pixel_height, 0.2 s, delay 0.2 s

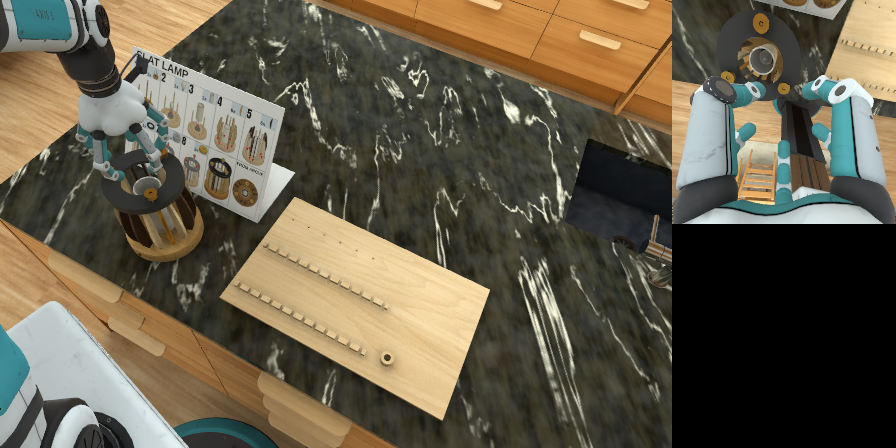R -318 614 540, 1 100 -1, 33 -1 -94, 78, tips 0 -48 147, 44 -14 147, 28 38 147, -28 38 147, -45 -15 147. Base. Camera 954, 6 83 55, 100 -7 0

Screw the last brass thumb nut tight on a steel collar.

R130157343500497500502t500499500i501500500m500501500r499501500l499500500 B500500500
